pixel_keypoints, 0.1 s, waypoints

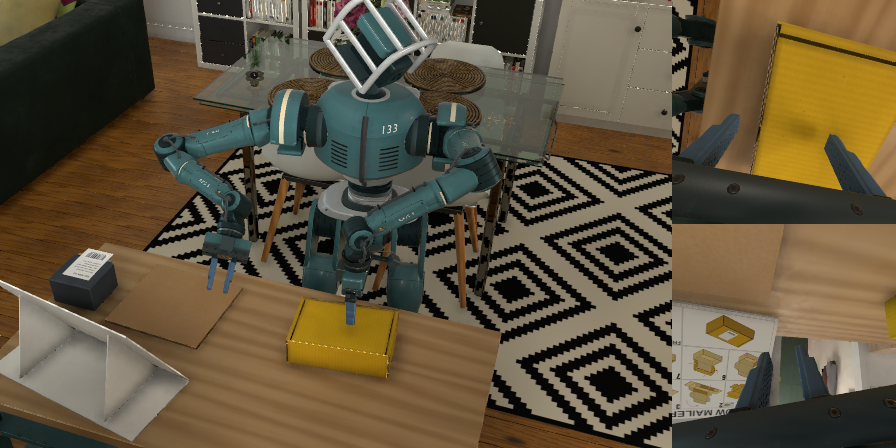R -279 148 1733, -17 93 -32, 97 21 11, 27. L 45 191 1731, -2 82 58, -21 56 -80, 97. Base. Camera 1252, 1 -82 -58

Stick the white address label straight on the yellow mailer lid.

R369510518345573514364582519 L520555481515632492521600474 B500500500
